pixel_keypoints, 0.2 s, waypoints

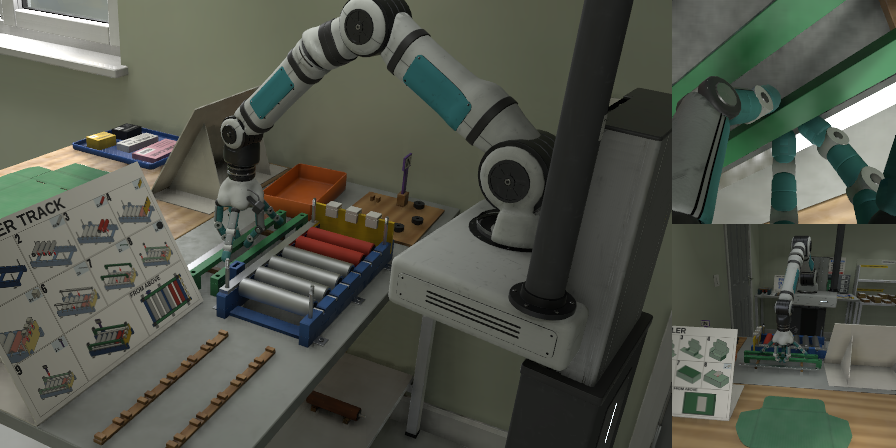R -213 34 1588, -7 90 42, -90 -24 37, 21, tips 0 -18 147, 113 -37 129, 11 15 147, -11 15 147, -111 -36 131. Base. Camera 756, 7 -90 -42

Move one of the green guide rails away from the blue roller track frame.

R405447500409524502400519498t500513492i497501503m494491493r506491494l500500499
